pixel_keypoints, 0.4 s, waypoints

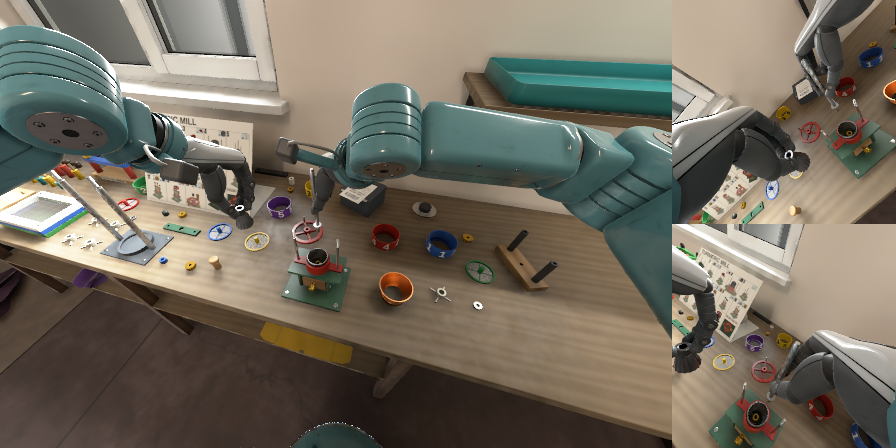R -36 -36 416, -37 65 67, 3 -71 70, 0, tips 15 36 124, 16 54 126, 7 44 66. L -168 -29 383, -1 71 71, -32 67 -67, 8, tips 15 -35 124, 24 -59 125, 7 -58 125. Base. Head 0 45. Camera 523, 0 -71 -71

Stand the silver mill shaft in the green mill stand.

R501434615479508594480497591t502506499i501493498m500500500 L375371499399478507406468492t501492497i499505499m500503499 B500500500
